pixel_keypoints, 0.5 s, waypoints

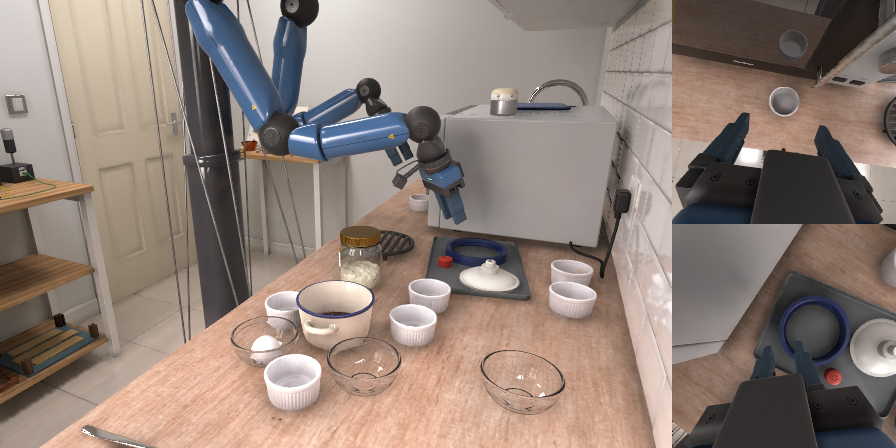R 267 -21 1032, 40 82 41, 32 29 -90, 30. L 199 -197 1371, 46 88 5, -45 28 -85, 94. Base. Camera 391, -2 -95 -31

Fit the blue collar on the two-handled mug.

R607455527617515524629526525 L547347500559405497571396503 B500500500
